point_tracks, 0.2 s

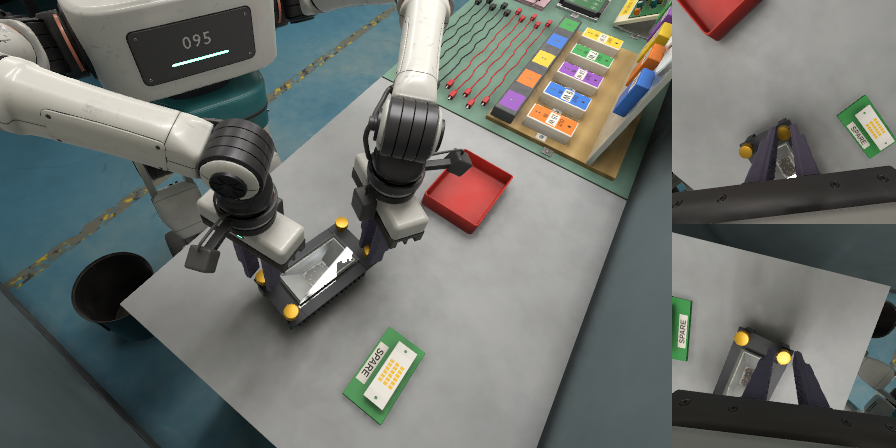R -113 78 582, -7 54 84, -84 -48 24, 30. L 58 40 620, -8 55 83, 36 79 -49, 21. Base. Camera 613, 7 -55 -84
0: (252.8, 233.3, 0.482)
1: (274.5, 282.3, 0.576)
2: (248.7, 265.6, 0.588)
10: (383.5, 204.7, 0.520)
11: (375.3, 258.1, 0.610)
12: (365.1, 237.5, 0.630)
base: (0.000, 0.000, 0.000)

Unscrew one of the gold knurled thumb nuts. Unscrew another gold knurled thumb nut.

0: (252.8, 233.2, 0.482)
1: (264.2, 279.1, 0.577)
2: (258.8, 268.7, 0.586)
10: (383.6, 205.2, 0.520)
11: (382.3, 257.2, 0.612)
12: (358.2, 238.4, 0.628)
